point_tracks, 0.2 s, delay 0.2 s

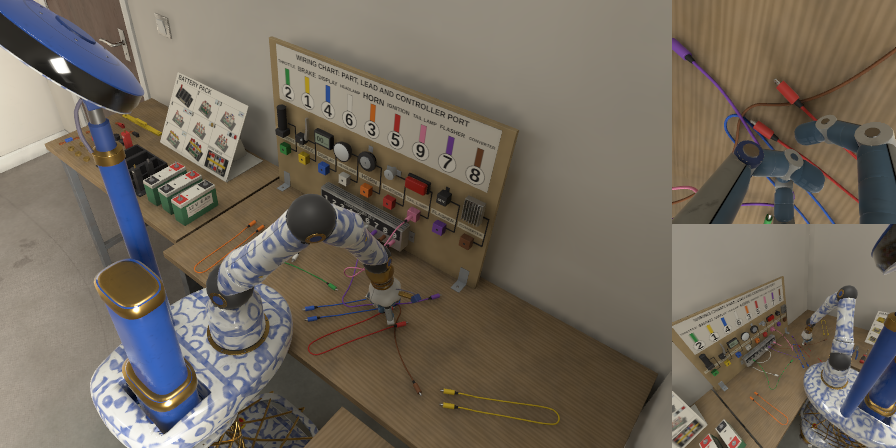R 153 244 1509, 21 63 75, -83 52 -21, 27, tips 0 25 107, 17 10 133, -17 10 133. Base. Camera 1236, 1 -75 -66
0: (383.3, 286.6, 1.419)
1: (396.0, 305.1, 1.514)
2: (382.6, 314.3, 1.504)
3: (0.000, 0.025, 0.107)
4: (0.017, 0.010, 0.133)
5: (-0.017, 0.010, 0.133)
base: (0.000, 0.000, 0.000)

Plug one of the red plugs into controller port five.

0: (382.5, 292.6, 1.425)
1: (399.4, 309.3, 1.516)
2: (385.2, 318.7, 1.512)
3: (0.000, 0.028, 0.102)
